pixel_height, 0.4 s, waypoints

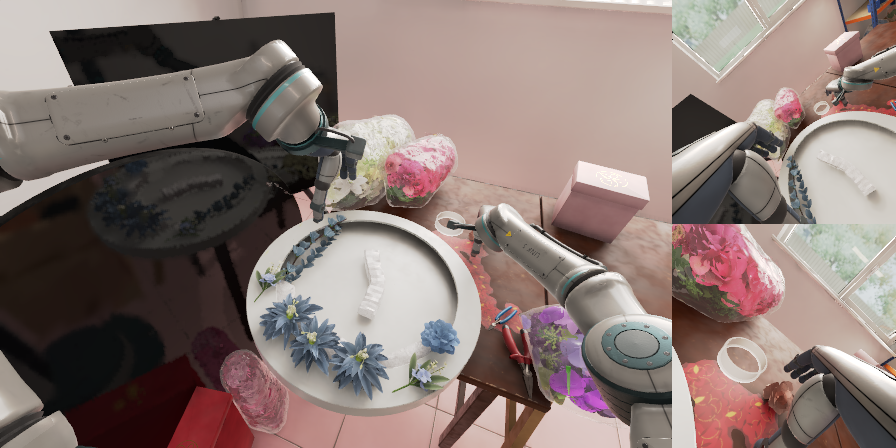R 367 599 596, 11 97 22, 40 -24 88, 91, tips 15 -5 122, 21 100 120, 4 101 123, -12 101 119, -28 99 100. L -1 322 416, 0 100 0, -43 0 -90, 93, tips 15 10 122, 21 -103 119, 4 -105 123, -13 -106 119, -28 -102 98. Camera 631, 0 68 73, 100 0 0

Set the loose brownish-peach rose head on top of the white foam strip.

R477235028501499499501t500499500i500499500m500500500r500500501l500500500 L334191310
